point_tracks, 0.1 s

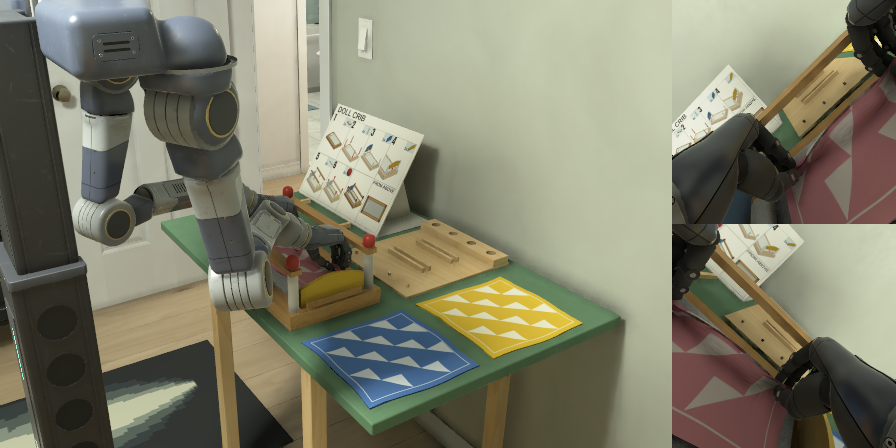R -9 93 1573, 28 79 54, 69 -56 46, 0, tips 16 43 122, 20 58 125, 3 57 124, -13 53 122, -28 55 109. L -109 30 1716, 32 78 54, -86 47 -17, 0, tips 17 -30 124, 20 -44 123, 5 -44 124, -12 -47 122, -28 -49 109. Base. Camera 783, 0 -92 -40
0: (314.9, 221.8, 1.509)
1: (327.7, 266.9, 1.569)
2: (334.0, 261.6, 1.578)
3: (0.016, 0.043, 0.122)
4: (0.020, 0.058, 0.125)
5: (0.003, 0.057, 0.124)
6: (-0.013, 0.053, 0.122)
7: (-0.028, 0.055, 0.109)
10: (272.7, 196.1, 1.651)
11: (287.1, 237.1, 1.715)
12: (294.2, 233.2, 1.718)
13: (0.017, -0.030, 0.124)
14: (0.020, -0.044, 0.123)
15: (0.005, -0.044, 0.124)
16: (-0.012, -0.047, 0.122)
17: (-0.028, -0.049, 0.109)
base: (0.000, 0.000, 0.000)

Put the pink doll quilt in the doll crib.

0: (315.9, 223.3, 1.512)
1: (328.9, 268.0, 1.572)
2: (335.1, 262.7, 1.581)
3: (0.017, 0.054, 0.118)
4: (0.020, 0.048, 0.122)
5: (0.004, 0.054, 0.123)
7: (-0.028, 0.056, 0.109)
10: (273.7, 197.7, 1.656)
11: (288.4, 238.5, 1.719)
12: (295.5, 234.6, 1.722)
13: (0.017, -0.047, 0.119)
14: (0.019, -0.037, 0.120)
15: (0.005, -0.041, 0.122)
